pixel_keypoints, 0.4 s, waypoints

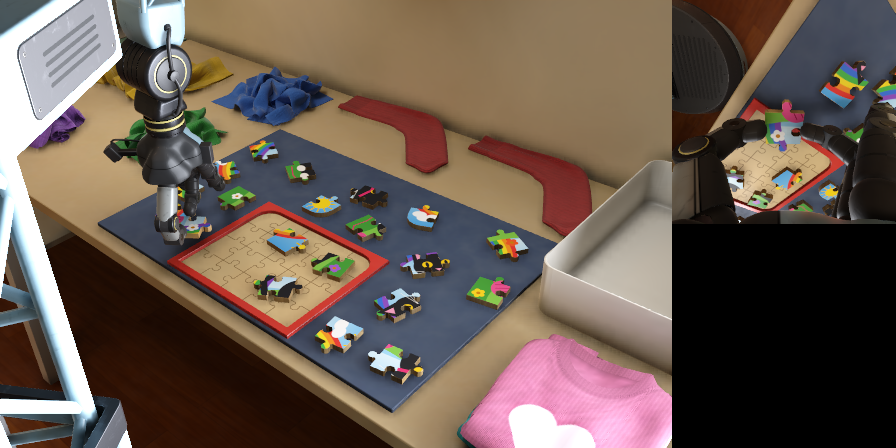R -246 0 1268, 5 81 58, 11 -58 80, 41, tips 0 -33 158, 30 115 165, 0 31 160, -30 115 165. Camera 1520, -4 -82 -56

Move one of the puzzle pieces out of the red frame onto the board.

R324405511341508517330489503t500501499i500505496m500498499r500505496
